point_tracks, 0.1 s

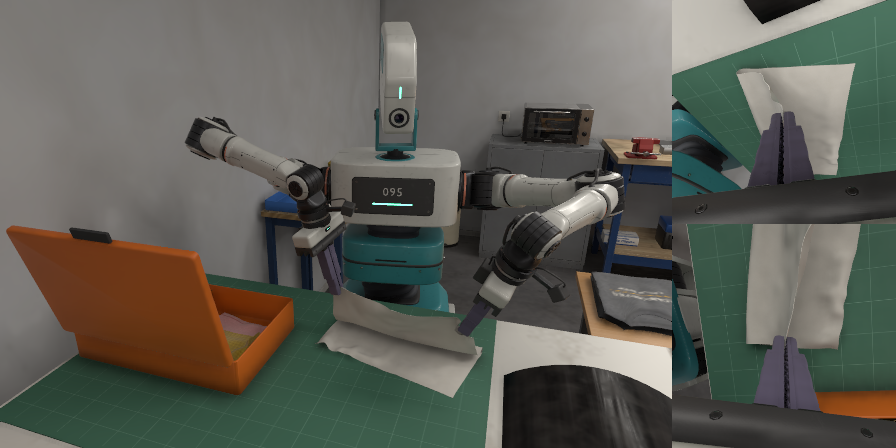R 1 145 1107, 25 89 38, -54 45 -71, 2. L 258 203 963, -26 71 65, -54 45 -71, 2. Base. Camera 629, -1 -94 -34
0: (321.6, 240.4, 1.062)
1: (337.9, 284.3, 1.115)
2: (332.7, 289.6, 1.099)
10: (494.8, 287.6, 0.885)
11: (464.1, 329.2, 0.955)
12: (467.9, 322.4, 0.971)
base: (0.000, 0.000, 0.000)

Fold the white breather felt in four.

0: (316.9, 252.5, 1.053)
1: (334.2, 295.2, 1.108)
2: (329.4, 300.4, 1.094)
10: (491.0, 301.1, 0.876)
11: (460.7, 341.6, 0.948)
12: (465.0, 333.6, 0.965)
